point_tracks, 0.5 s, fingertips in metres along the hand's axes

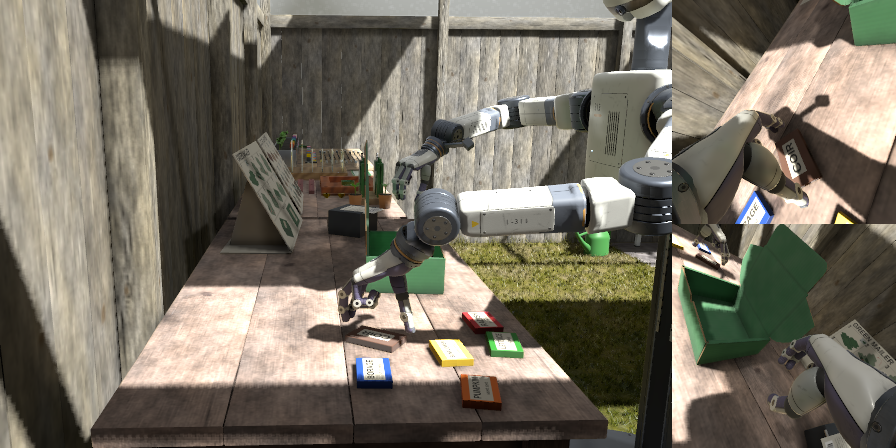R 196 -73 1672, -21 98 5, -77 -13 -62, 47, tips 15 16 124, 24 78 125, 6 78 125, -10 40 66, -21 39 59. L 73 164 1075, -1 98 21, 85 12 -51, 96, tips 15 12 123, 24 -106 124, 6 -106 125, -10 -40 66, -21 -39 59. Base. Camera 428, 0 -98 -21
0: (418.3, 151.7, 1.665)
1: (417.0, 197.7, 1.692)
2: (399.6, 193.6, 1.651)
3 thumb: (0.015, 0.016, 0.124)
4 index: (0.024, 0.078, 0.125)
5 middle: (0.006, 0.078, 0.125)
6 ring: (-0.010, 0.040, 0.066)
7 little: (-0.021, 0.039, 0.059)
10: (378.9, 251.0, 1.050)
11: (408.1, 325.2, 1.046)
12: (348.2, 312.1, 1.104)
13 thumb: (0.015, 0.012, 0.123)
14 index: (0.024, -0.106, 0.124)
15 middle: (0.006, -0.106, 0.125)
16 ring: (-0.010, -0.040, 0.066)
17 little: (-0.021, -0.039, 0.059)
base: (0.000, 0.000, 0.000)

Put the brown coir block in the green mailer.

0: (418.1, 151.7, 1.665)
1: (416.9, 197.7, 1.692)
2: (399.5, 193.7, 1.651)
5 middle: (0.006, 0.077, 0.125)
10: (378.3, 266.4, 1.055)
11: (407.5, 340.2, 1.051)
12: (347.7, 326.6, 1.109)
13 thumb: (0.016, 0.012, 0.123)
17 little: (-0.021, -0.039, 0.058)
